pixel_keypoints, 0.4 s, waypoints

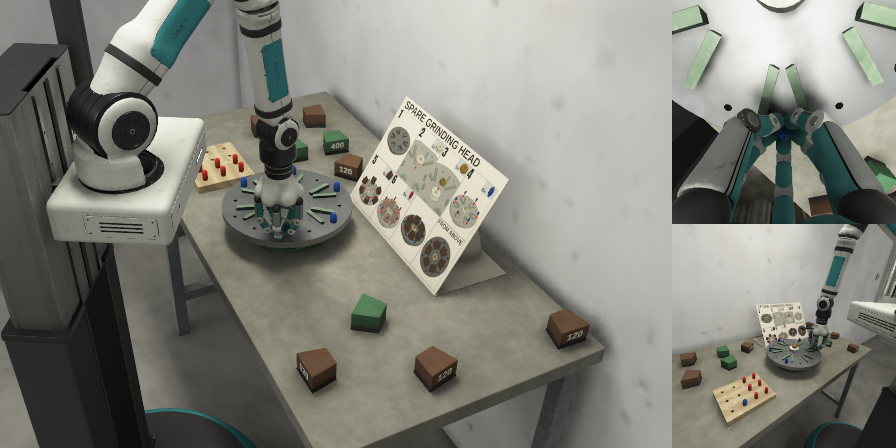R -124 13 1674, -2 81 58, 52 51 -69, 10, tips 0 -13 147, 12 -4 147, 7 11 147, -8 10 147, -12 -4 146. Base. Camera 1082, 2 -81 -58

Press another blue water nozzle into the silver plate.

R443439499440500501448512498t500499500i501500500m501500500r500501500l499500500 B500500500
